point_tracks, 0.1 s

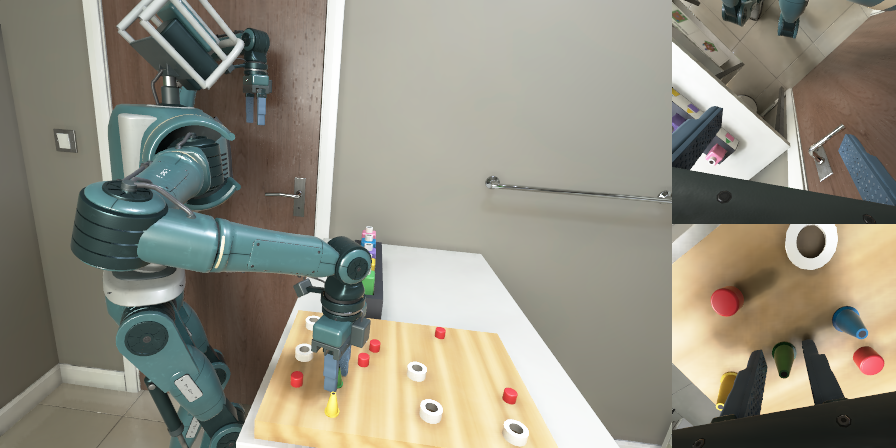R 1 254 632, -7 95 29, 42 -24 88, 35. L -236 -305 1105, -7 95 29, -45 -29 84, 110. Base. Camera 479, 7 -95 -29
0: (340.8, 310.9, 0.597)
1: (328.5, 384.4, 0.608)
2: (342.1, 365.2, 0.656)
10: (254.4, 74.8, 1.069)
11: (248.5, 117.5, 1.159)
12: (260.6, 120.0, 1.050)
base: (0.000, 0.000, 0.000)

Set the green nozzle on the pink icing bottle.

0: (341.2, 311.1, 0.596)
1: (331.9, 379.7, 0.619)
2: (339.3, 369.2, 0.645)
10: (254.5, 74.9, 1.070)
11: (248.5, 117.5, 1.160)
12: (260.7, 120.0, 1.050)
